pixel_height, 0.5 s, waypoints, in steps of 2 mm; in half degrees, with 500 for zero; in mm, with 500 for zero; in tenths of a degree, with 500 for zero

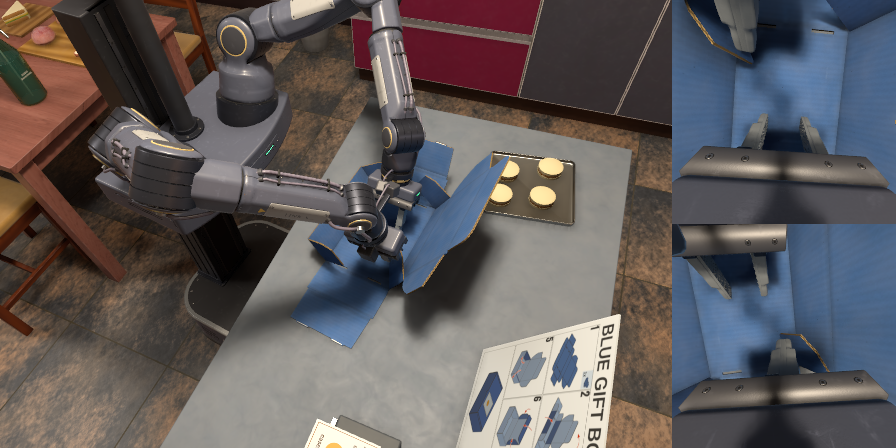R 25 857 561, 24 96 17, 85 -12 -52, 0. L 32 891 666, -18 94 -30, -86 0 51, 45. Base. Camera 1759, -8 79 60, 100 10 0

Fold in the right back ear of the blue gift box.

R369238465511508512501 L386228427500500500500 B500500500
